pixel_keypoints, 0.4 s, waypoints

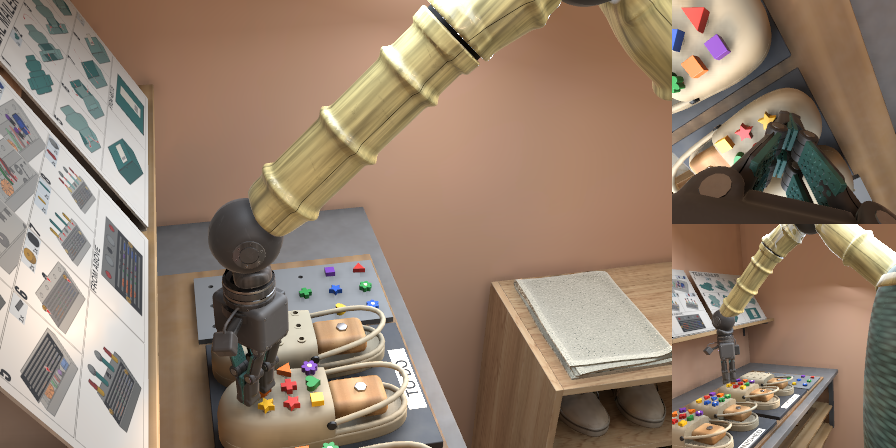R -104 209 1093, 0 85 53, -80 -32 50, 0. Camera 870, 0 -85 -52

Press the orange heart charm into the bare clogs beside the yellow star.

R418609499434730492410710503
